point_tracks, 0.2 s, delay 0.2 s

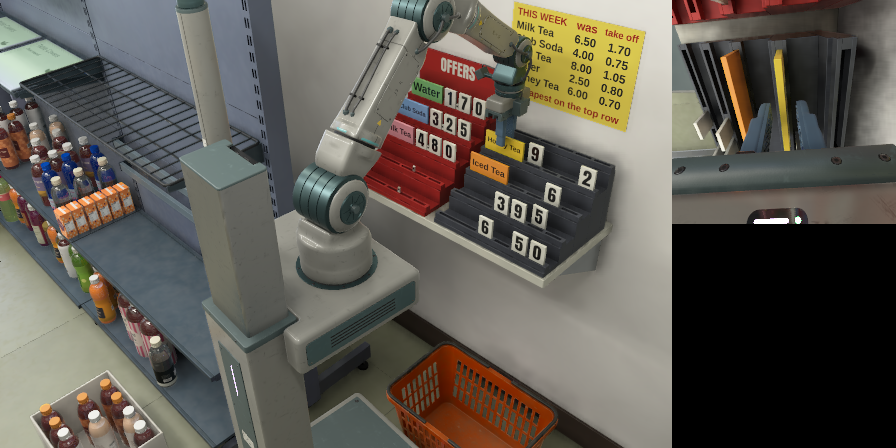R 411 -208 1664, 7 81 58, 74 -43 51, 25. Base. Camera 1016, -7 -81 -58
0: (507.9, 91.8, 1.594)
1: (498.5, 140.8, 1.652)
2: (509.8, 134.0, 1.675)
base: (0.000, 0.000, 0.000)

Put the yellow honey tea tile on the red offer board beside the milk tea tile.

0: (507.7, 91.9, 1.594)
1: (501.6, 139.0, 1.659)
2: (506.6, 135.9, 1.669)
